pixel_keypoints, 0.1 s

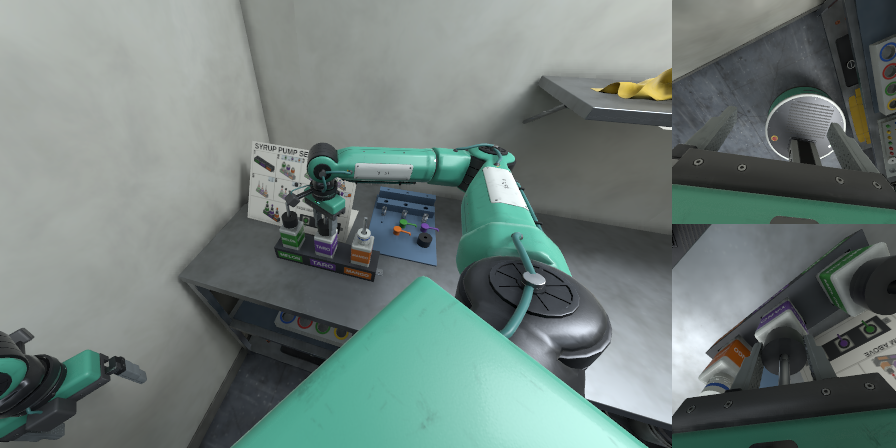R -31 8 661, 0 71 70, -73 -48 49, 47. L -423 320 403, 0 72 70, 77 -44 46, 110. Base. Head -40 44. Camera 630, 0 -72 -70

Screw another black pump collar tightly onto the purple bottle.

R487454500492513495486493505 L204743500 B500500500
